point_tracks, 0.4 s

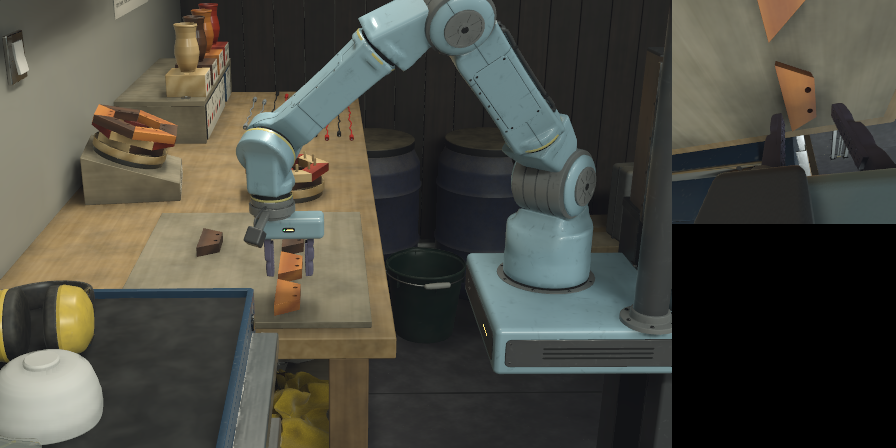R -95 67 1380, 1 94 34, 100 -1 0, 48. Camera 603, 0 -94 -34
0: (270.7, 192.7, 1.339)
1: (251.5, 266.8, 1.380)
2: (295.3, 266.2, 1.381)

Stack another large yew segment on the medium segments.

0: (270.9, 197.7, 1.342)
1: (251.7, 271.4, 1.383)
2: (295.5, 270.9, 1.383)
